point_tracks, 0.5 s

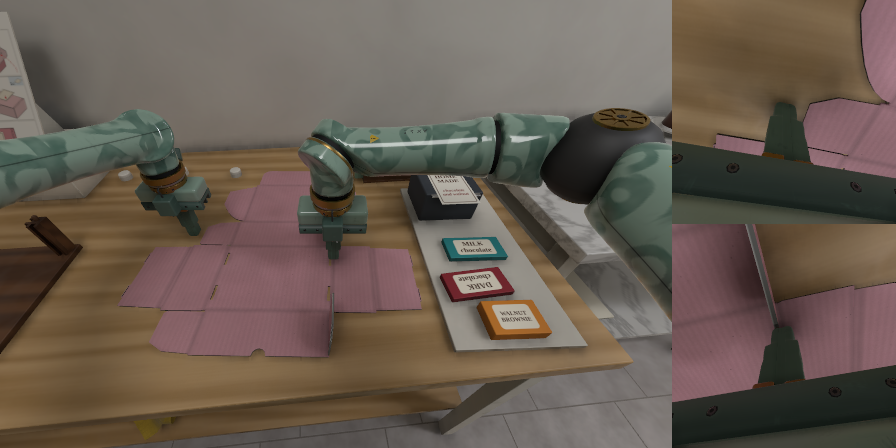R -5 53 514, 0 72 70, 100 0 0, 0. L -307 11 577, 0 71 70, 100 -1 1, 0. Base. Head -8 44. Camera 1219, -1 -72 -69
0: (331.6, 202.5, 0.430)
1: (327.2, 250.7, 0.514)
2: (337.7, 250.7, 0.514)
10: (168.4, 182.3, 0.493)
11: (197.3, 228.0, 0.577)
12: (188.0, 228.0, 0.577)
base: (0.000, 0.000, 0.000)
head: (-0.144, 0.761)

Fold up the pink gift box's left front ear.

0: (332.9, 212.0, 0.421)
1: (319.1, 259.3, 0.505)
2: (347.8, 259.8, 0.504)
10: (170.1, 184.9, 0.497)
11: (198.5, 230.0, 0.581)
12: (189.1, 230.1, 0.581)
base: (0.000, 0.000, -0.001)
